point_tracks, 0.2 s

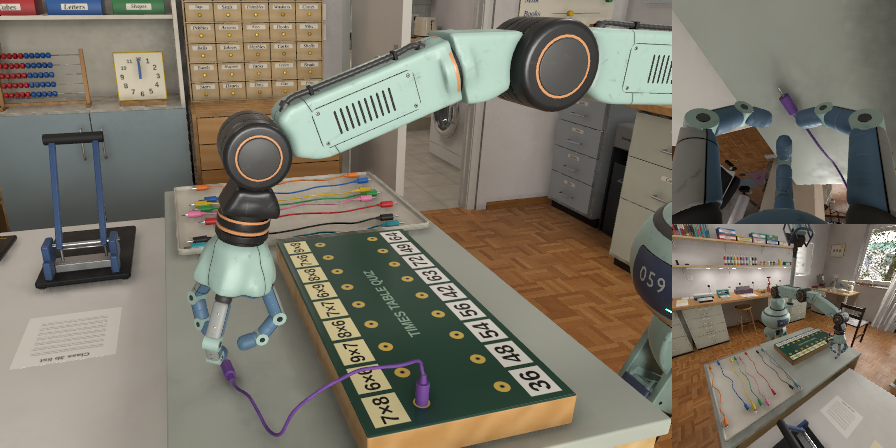R -135 152 692, -19 92 33, 77 35 -53, 27, tips 0 -22 132, 19 11 133, -18 11 133. Base. Camera 436, 0 -93 -37
0: (236.8, 258.8, 0.652)
1: (211.2, 338.8, 0.704)
2: (237.4, 356.8, 0.679)
3: (0.000, -0.022, 0.132)
4: (0.019, 0.011, 0.133)
5: (-0.018, 0.011, 0.133)
base: (0.000, 0.000, 0.000)

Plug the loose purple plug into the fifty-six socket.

0: (237.2, 274.7, 0.653)
1: (210.3, 351.5, 0.708)
2: (236.5, 370.6, 0.684)
4: (0.018, 0.011, 0.133)
5: (-0.019, 0.011, 0.132)
